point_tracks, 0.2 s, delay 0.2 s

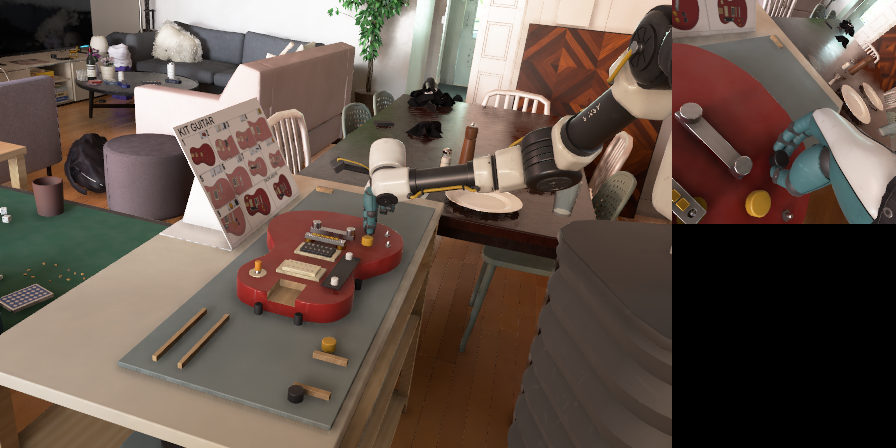R 79 5 1342, -8 91 40, 5 -40 92, 18, tips 14 29 124, 24 61 126, 6 63 125, -10 43 56, -22 42 51. Base. Camera 604, 9 -91 -40
0: (374.6, 176.3, 1.294)
1: (369.1, 228.5, 1.325)
2: (369.0, 222.0, 1.359)
3: (0.014, 0.029, 0.124)
4: (0.024, 0.061, 0.126)
5: (0.006, 0.063, 0.125)
6: (-0.010, 0.043, 0.056)
7: (-0.022, 0.042, 0.051)
base: (0.000, 0.000, 0.000)

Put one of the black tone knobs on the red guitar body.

0: (374.6, 175.9, 1.294)
1: (369.0, 228.3, 1.323)
2: (369.0, 221.3, 1.360)
3: (0.015, 0.027, 0.124)
4: (0.024, 0.063, 0.125)
5: (0.006, 0.065, 0.125)
7: (-0.022, 0.041, 0.051)
